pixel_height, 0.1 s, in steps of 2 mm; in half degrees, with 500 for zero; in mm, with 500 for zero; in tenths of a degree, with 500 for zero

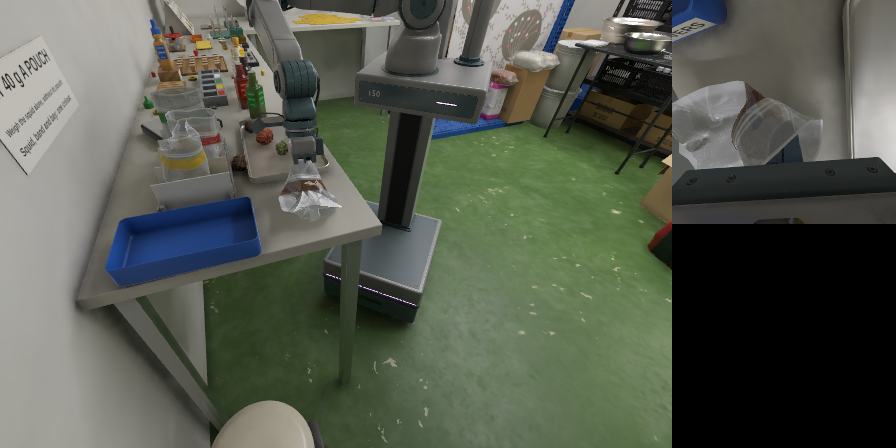R -68 401 578, 4 97 -24, -19 25 95, 0. Base. Camera 1236, 0 66 75, 100 0 0

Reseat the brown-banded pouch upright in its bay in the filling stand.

R305188417500500500505 B500500500
